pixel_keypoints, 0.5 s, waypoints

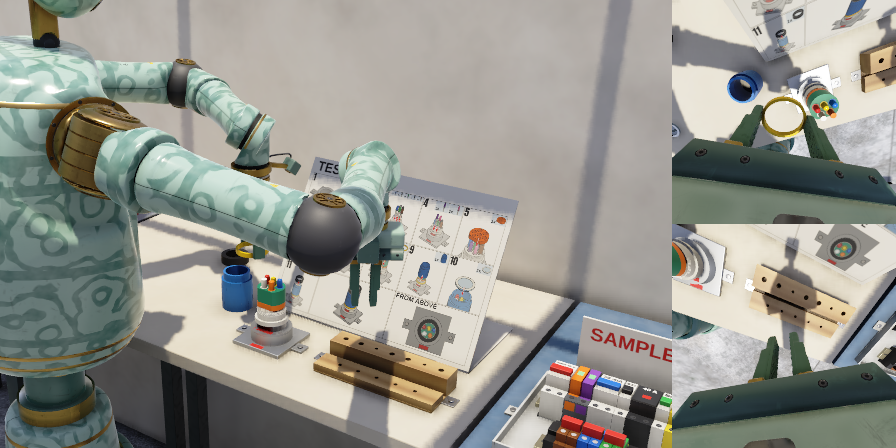R 44 115 1320, -3 93 37, 100 1 4, 17. L -148 37 1497, -2 93 37, 41 35 -84, 57. Base. Camera 748, 2 -93 -37

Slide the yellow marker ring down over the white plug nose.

R530502500 L435451460443561462429538460 B500500500
